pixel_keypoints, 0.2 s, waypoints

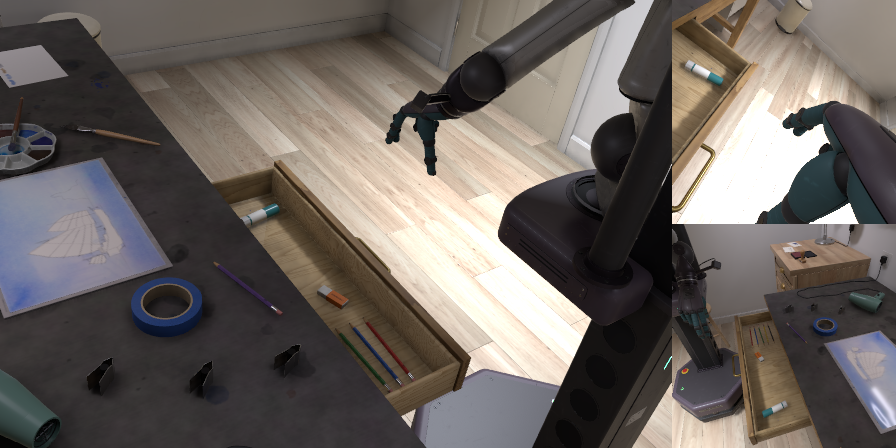R 140 -132 1326, -10 78 62, -54 -56 62, 96, tips 15 -12 123, 24 105 124, 6 106 125, -10 39 70, -22 39 61. Camera 1628, 11 -78 -62

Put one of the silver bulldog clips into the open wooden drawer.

R583313493588420497555380490t500512501i500485501m500488500r500501496l501500500
